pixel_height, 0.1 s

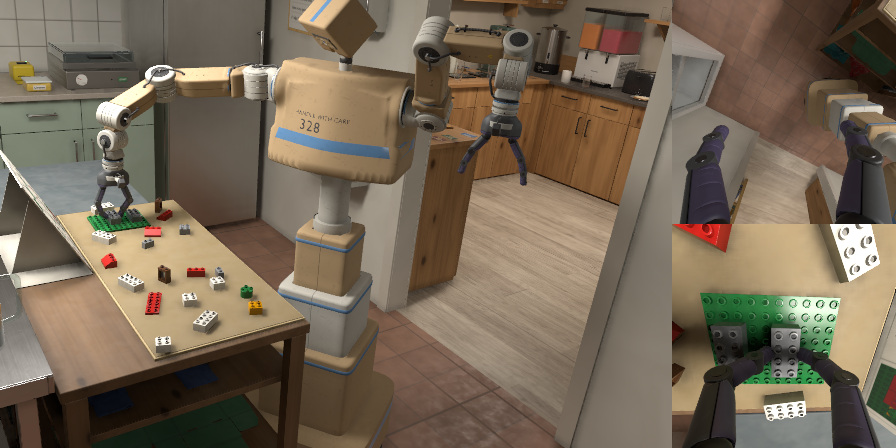R -615 789 1825, -3 100 -2, -84 -3 -54, 24, tips 0 -20 145, 0 21 147. L 417 447 1464, 0 100 0, -93 0 36, 126, tips 0 75 146, 0 -74 147. Base. Camera 831, 3 38 92, 100 -9 0

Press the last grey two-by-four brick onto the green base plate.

R113214037503500497485t500530484i500453470 L492173383 B500500500
